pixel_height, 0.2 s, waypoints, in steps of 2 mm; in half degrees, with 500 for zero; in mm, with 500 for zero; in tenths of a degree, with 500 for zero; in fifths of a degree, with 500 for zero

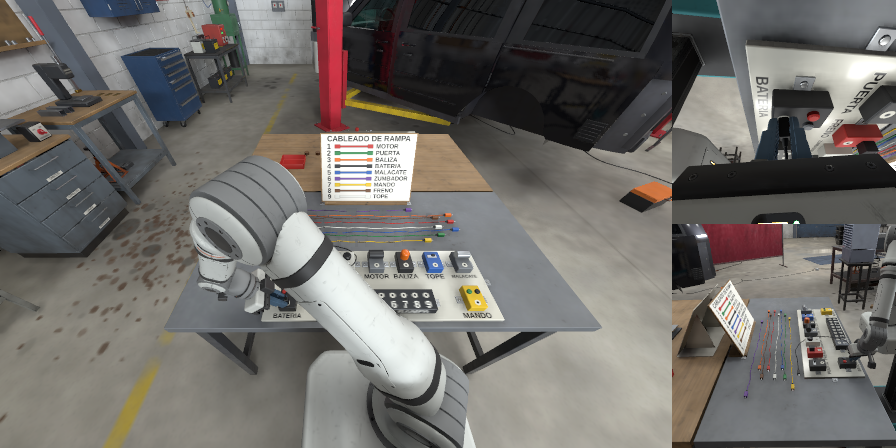R -165 658 310, 54 84 10, -18 0 98, 13. Base. Head 0 46. Camera 1560, 0 72 70, 100 0 0

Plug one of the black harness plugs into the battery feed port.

R281299452500500500488 B500500500
